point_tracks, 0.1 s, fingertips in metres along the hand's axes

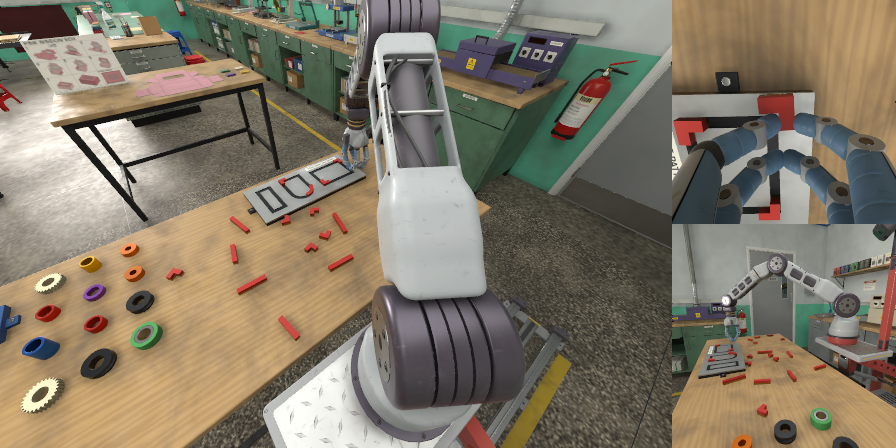R 70 -225 908, 1 68 73, 61 58 -55, 8, tips 19 -9 146, 18 15 146, -18 4 146, -18 -6 146. Base. Head -36 47. Camera 574, 0 -68 -74
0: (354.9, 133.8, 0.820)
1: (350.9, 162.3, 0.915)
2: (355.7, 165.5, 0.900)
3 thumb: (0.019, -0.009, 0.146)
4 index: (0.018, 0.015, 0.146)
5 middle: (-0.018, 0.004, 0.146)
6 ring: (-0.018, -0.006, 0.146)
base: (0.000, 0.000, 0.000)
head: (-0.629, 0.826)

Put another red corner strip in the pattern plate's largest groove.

0: (345.9, 136.3, 0.822)
1: (343.6, 164.7, 0.917)
2: (346.7, 167.1, 0.905)
3 thumb: (0.019, 0.000, 0.141)
4 index: (0.018, 0.001, 0.140)
5 middle: (-0.018, -0.013, 0.138)
6 ring: (-0.018, 0.011, 0.138)
head: (-0.627, 0.826)
